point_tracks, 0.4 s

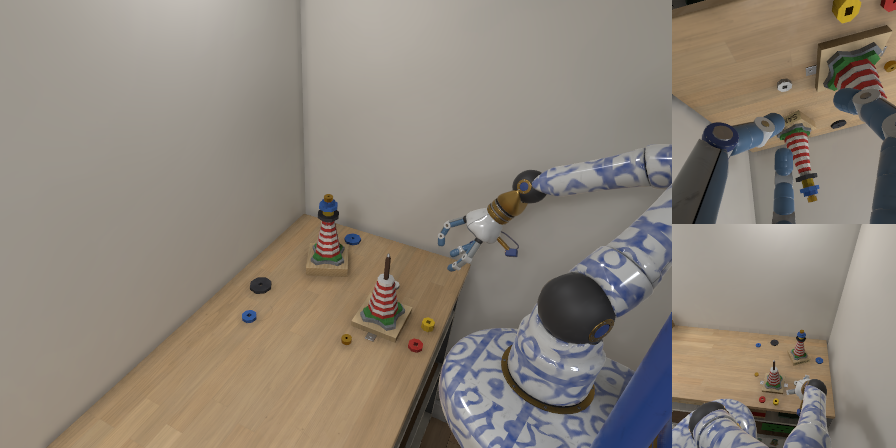R 294 71 1127, -54 61 58, -80 -15 -58, 48, tips 0 -8 146, 47 27 147, -29 17 147. Base. Camera 843, 2 -83 -56
0: (485.9, 222.1, 1.057)
1: (459.8, 252.7, 1.146)
2: (442.3, 249.5, 1.107)
3: (0.000, -0.008, 0.146)
4: (0.047, 0.027, 0.147)
5: (-0.029, 0.017, 0.147)
base: (0.000, 0.000, 0.000)

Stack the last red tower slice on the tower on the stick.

0: (485.7, 222.1, 1.057)
1: (459.6, 252.7, 1.146)
2: (442.1, 249.6, 1.107)
3: (0.000, -0.009, 0.147)
base: (-0.019, 0.082, -0.001)
